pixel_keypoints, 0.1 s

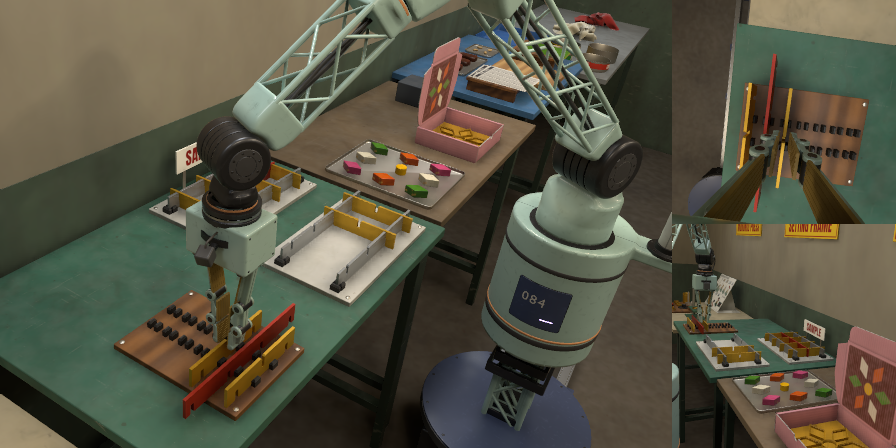R -184 183 1098, -11 84 53, -85 -35 39, 18. Base. Camera 1635, 12 -85 -52

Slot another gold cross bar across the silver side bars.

R394580504401670504384656504
